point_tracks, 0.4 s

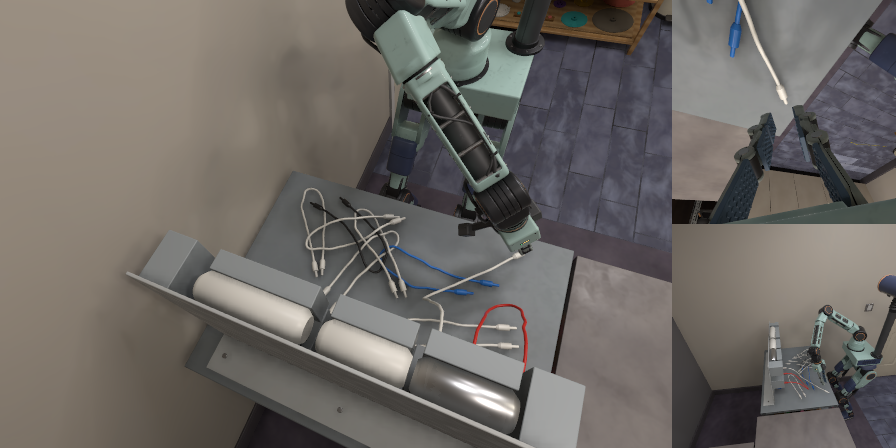R 400 37 876, 48 28 83, -33 -82 47, 26. Base. Camera 948, -14 -47 -87
0: (512.1, 224.6, 0.776)
1: (524.2, 248.9, 0.865)
2: (512.8, 231.3, 0.886)
base: (0.000, 0.000, 0.000)

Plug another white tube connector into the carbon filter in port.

0: (510.2, 233.2, 0.815)
1: (523.2, 254.4, 0.903)
2: (511.0, 238.1, 0.926)
